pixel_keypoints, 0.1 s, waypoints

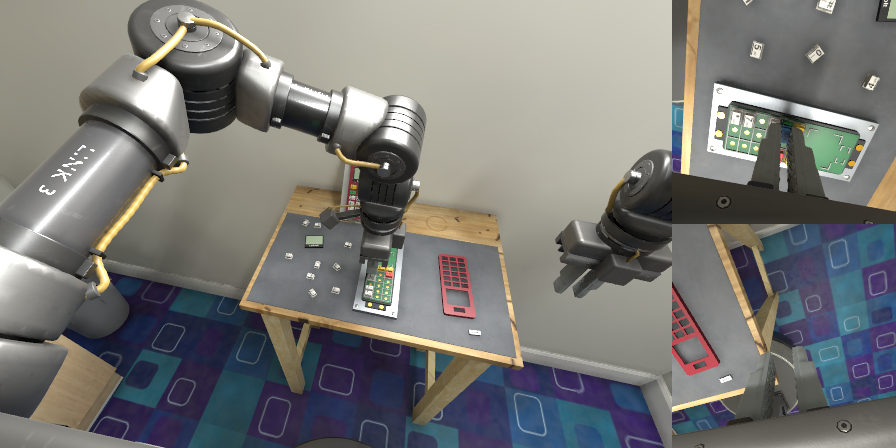R 379 101 491, 0 68 73, 96 22 -20, 18. L 71 79 592, -1 68 73, 20 -72 67, 8. Base. Camera 541, 0 -68 -73

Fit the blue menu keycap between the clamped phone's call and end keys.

R782520500719587501745596500 L552502508545557504544570512 B501500500
